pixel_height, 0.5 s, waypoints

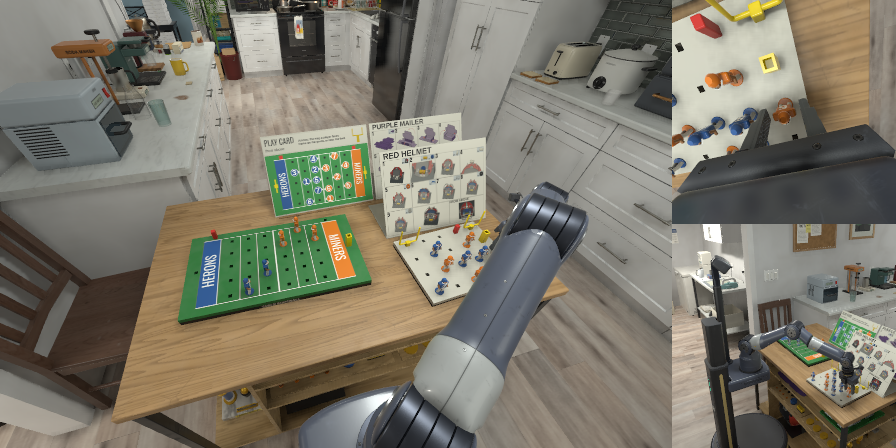R 526 661 594, -6 98 17, 95 0 32, 44. Base. Head -14 44. Camera 726, 0 69 72, 100 0 0

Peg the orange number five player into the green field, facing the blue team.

R499244064500500499460
